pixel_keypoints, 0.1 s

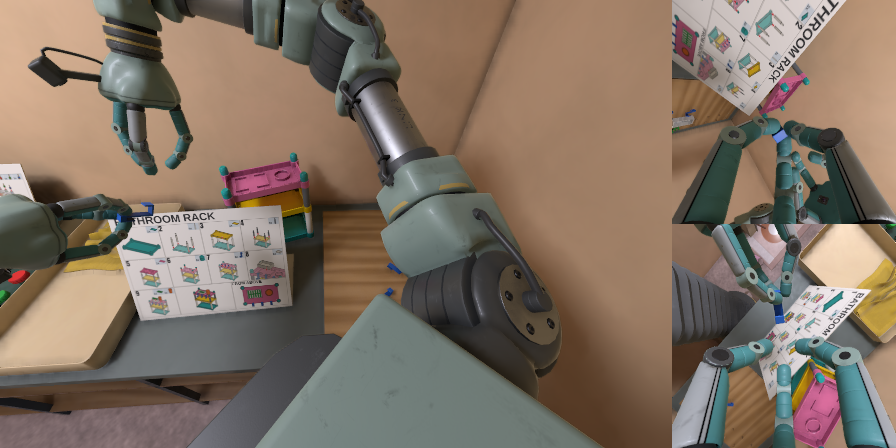R -306 -106 399, -22 84 49, -31 -54 78, 30, tips 0 -23 147, 20 11 146, -20 11 147. L -361 -12 390, 20 -23 95, -94 -33 12, 7, tips 0 8 147, 12 -7 147, -11 -6 146. Base. Head -49 46. Camera 669, 0 -70 -72

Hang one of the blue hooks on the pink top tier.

R306284501314414495324397505t500500500i500500500m500500500 L172517501278484499287490501t500498499i491503496m507501497 B499504479 E500500
